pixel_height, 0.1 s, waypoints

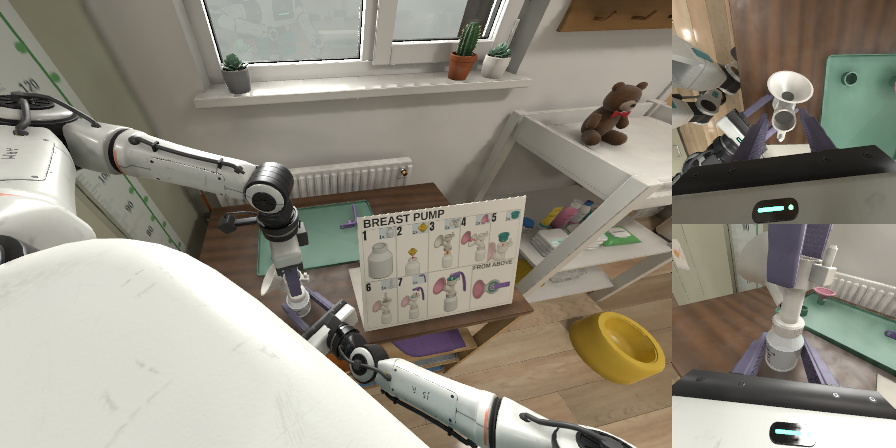R -105 599 298, -65 36 67, 72 0 70, 59. L -99 481 292, 0 100 0, -31 0 95, 58. Base. Head 38 46. Camera 631, 0 72 70, 100 0 0

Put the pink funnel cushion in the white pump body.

R296299031500500500490 L291274162500499500500 B500500500 E497500
